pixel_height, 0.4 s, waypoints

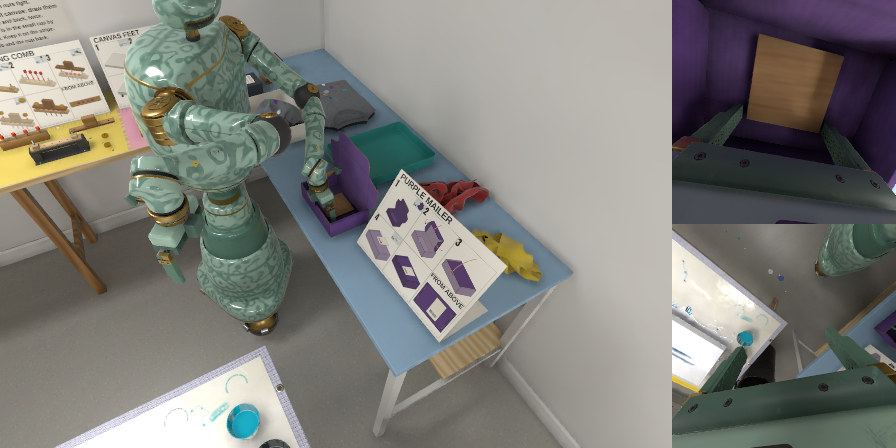R -300 656 487, 0 100 0, 15 0 99, 110. L -36 1040 978, 15 99 8, 47 1 -88, 110. Base. Camera 1058, 0 76 65, 100 0 0

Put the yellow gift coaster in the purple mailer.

L323185118500489503500 B500500500
